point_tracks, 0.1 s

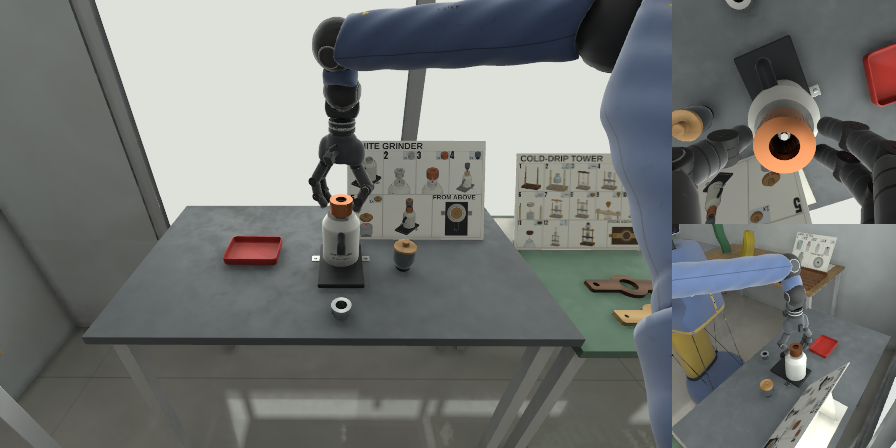R 13 -57 817, 0 84 55, -90 -24 36, 63, tips 0 -43 176, 15 42 178, -15 42 178. Base. Camera 583, 0 -84 -54
0: (340.7, 155.3, 0.751)
1: (355.3, 203.9, 0.802)
2: (325.7, 197.0, 0.832)
3: (0.000, -0.043, 0.176)
4: (0.015, 0.042, 0.178)
5: (-0.015, 0.042, 0.178)
base: (0.000, 0.000, 0.000)

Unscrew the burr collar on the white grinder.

0: (341.0, 155.8, 0.754)
1: (351.9, 207.0, 0.792)
2: (329.9, 195.2, 0.845)
